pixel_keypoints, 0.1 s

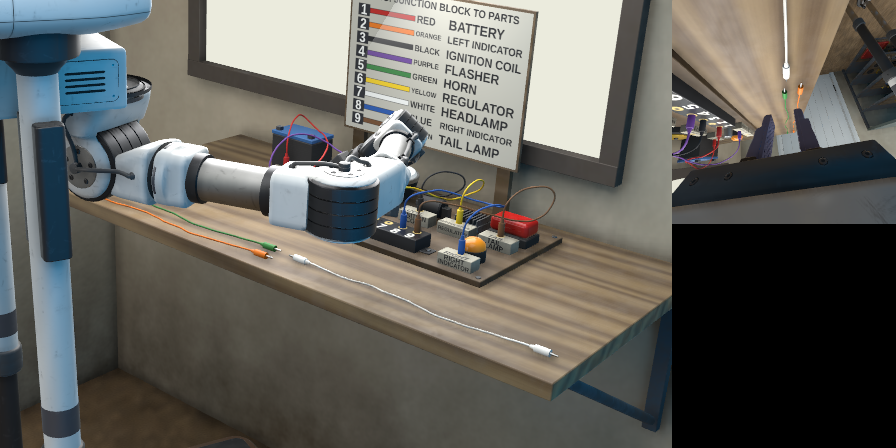R -33 -25 1813, -62 53 58, -51 29 -81, 29. Base. Camera 727, 5 -93 -36

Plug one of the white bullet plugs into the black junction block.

R516464500480503504463514506 B500500500
